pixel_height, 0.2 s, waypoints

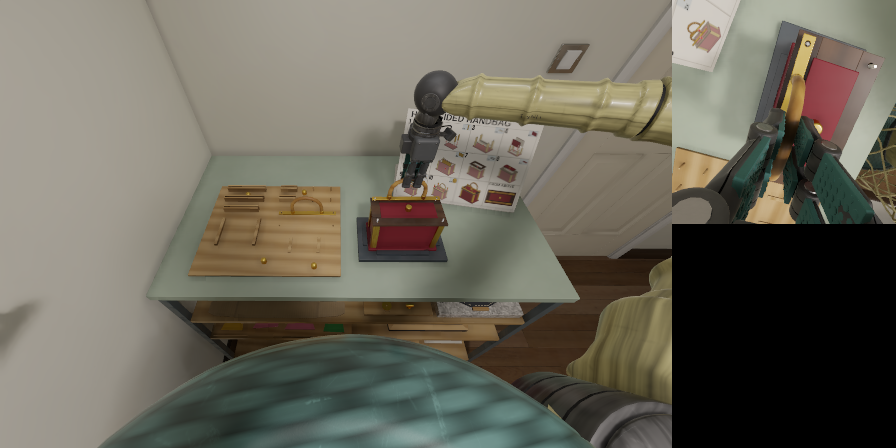R 205 502 564, 0 100 -1, 1 -1 -100, 11. Base. Head -10 51. Camera 727, 0 78 63, 100 0 0

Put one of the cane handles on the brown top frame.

R410179220500500500489 B500500500
